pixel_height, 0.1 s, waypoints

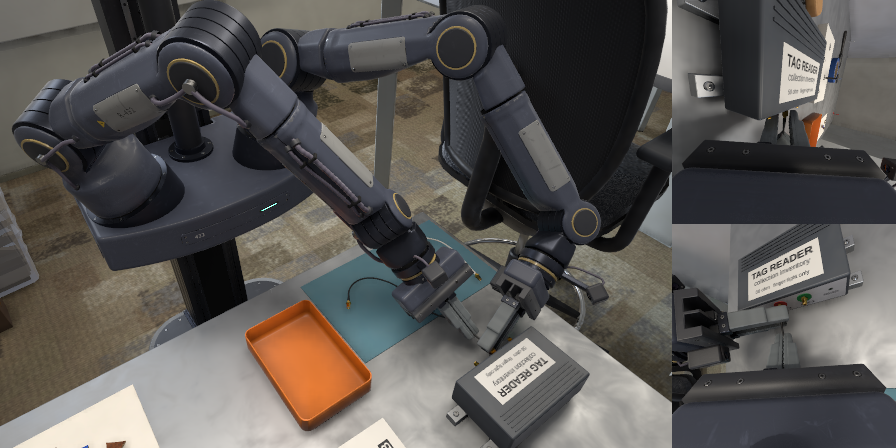R 192 621 453, 61 73 -33, -75 39 -53, 1. L 219 620 425, -58 53 -62, -44 -84 -31, 14. Base. Camera 662, -1 66 75, 100 2 0

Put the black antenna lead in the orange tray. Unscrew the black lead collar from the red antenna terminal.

R467328040499500500499 L487343041519500473500 B500500500
